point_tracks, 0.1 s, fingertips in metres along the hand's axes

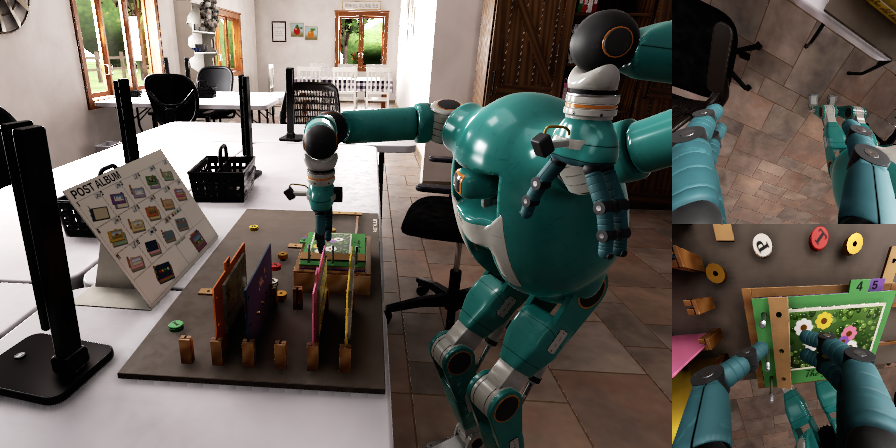R -31 38 1057, 0 89 46, 6 -46 88, 35, tips 0 -26 145, 12 25 147, -12 25 147. L 317 2 631, -1 94 35, -35 -34 87, 126, tips 0 75 145, 12 -74 147, -12 -74 147. Base. Camera 1275, 1 -94 -35
0: (320.5, 191.9, 1.001)
1: (320.4, 245.6, 1.033)
2: (322.4, 233.9, 1.081)
3 thumb: (0.000, -0.026, 0.145)
4 index: (0.012, 0.025, 0.147)
5 middle: (-0.012, 0.025, 0.147)
10: (583.1, 137.3, 0.589)
11: (527.2, 208.3, 0.695)
12: (612.0, 244.6, 0.567)
13 thumb: (0.000, 0.075, 0.145)
14 index: (0.012, -0.074, 0.147)
15 middle: (-0.012, -0.074, 0.147)
base: (0.000, 0.000, 0.000)

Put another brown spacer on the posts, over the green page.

0: (320.5, 196.7, 1.005)
1: (320.4, 250.1, 1.037)
2: (322.3, 238.1, 1.085)
3 thumb: (0.000, -0.027, 0.145)
5 middle: (-0.012, 0.026, 0.147)
10: (582.9, 137.5, 0.589)
11: (527.1, 208.5, 0.695)
12: (611.8, 244.8, 0.567)
